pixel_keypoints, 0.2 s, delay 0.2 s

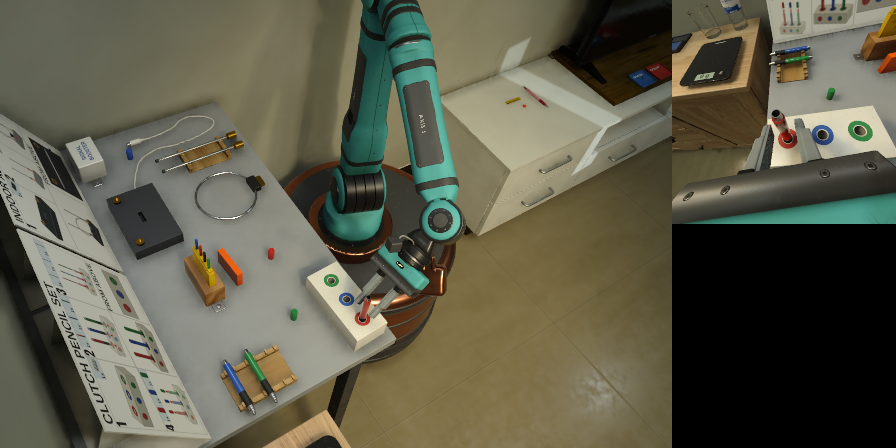R 64 164 1234, -66 75 12, -66 -64 40, 30. Camera 1152, 12 -61 -78

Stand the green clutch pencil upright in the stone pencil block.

R574536469542617470525590471
